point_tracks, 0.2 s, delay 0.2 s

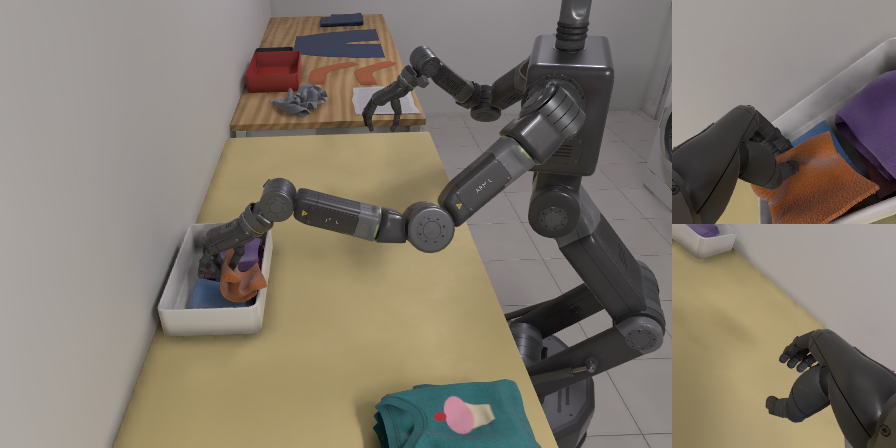R 138 -291 1662, -6 85 53, -100 -3 -6, 50, tips 15 14 124, 21 79 125, 4 79 125, -12 80 121, -28 82 109. L -247 96 1199, -15 84 52, 99 11 11, 4, tips 17 -30 125, 22 -49 125, 4 -48 126, -13 -47 122, -28 -83 110. Base. Camera 823, -3 -85 -53
0: (385.3, 86.7, 1.599)
1: (392.7, 126.3, 1.665)
2: (369.5, 125.4, 1.660)
3: (0.015, 0.014, 0.124)
4: (0.021, 0.079, 0.125)
5: (0.004, 0.079, 0.125)
6: (-0.012, 0.080, 0.121)
7: (-0.028, 0.082, 0.109)
10: (223.2, 220.7, 1.137)
11: (226.3, 268.1, 1.201)
12: (215.0, 267.0, 1.198)
13: (0.017, -0.030, 0.125)
14: (0.022, -0.049, 0.125)
15: (0.004, -0.048, 0.126)
16: (-0.013, -0.047, 0.122)
17: (-0.028, -0.083, 0.110)
base: (0.000, 0.000, 0.000)

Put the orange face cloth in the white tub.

0: (385.4, 86.6, 1.599)
1: (392.7, 126.3, 1.665)
2: (369.5, 125.4, 1.660)
5: (0.004, 0.080, 0.125)
10: (209.4, 230.2, 1.148)
11: (212.4, 276.6, 1.211)
12: (203.1, 275.7, 1.209)
13: (0.020, -0.070, 0.106)
14: (0.018, -0.027, 0.114)
15: (0.005, -0.037, 0.119)
